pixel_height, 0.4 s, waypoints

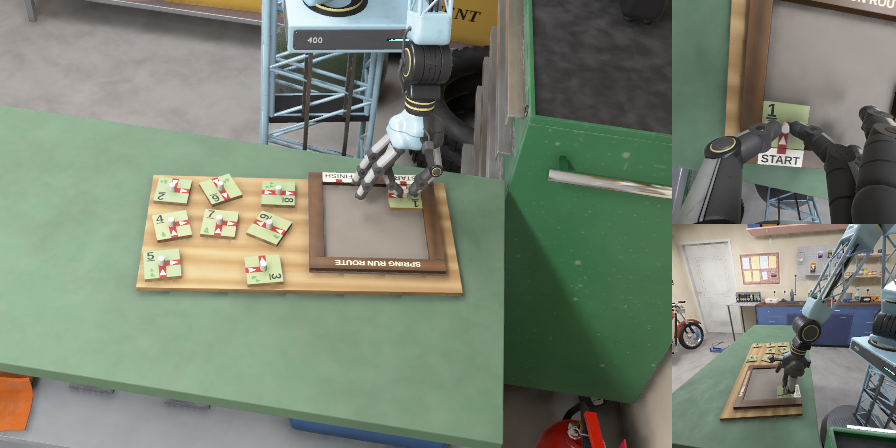R 244 1266 1302, -2 96 -27, -99 -5 -10, 9, tips 0 -16 175, 30 104 172, 0 17 179, -30 103 172. Base. Camera 1320, 5 73 68, 100 -7 0

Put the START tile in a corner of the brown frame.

R406182065500500500505t500497500i500503498m500503500r500503498 B500500500
